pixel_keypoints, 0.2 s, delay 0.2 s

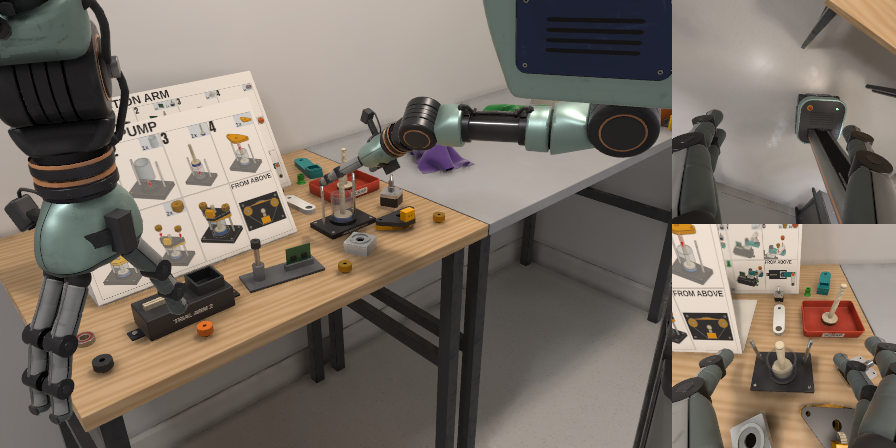R 29 -108 1240, -51 28 82, 74 -34 58, 125, tips 0 -65 145, 12 89 136, -12 64 147. L -188 105 526, 5 90 44, 45 -41 79, 126, tips 0 75 145, 12 -74 147, -12 -74 147. Base. Camera 586, -5 -89 -45

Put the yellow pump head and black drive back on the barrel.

R550378495495433498542405492t500500500i500475511m500500500 L248499495337618497211765496 B500501501
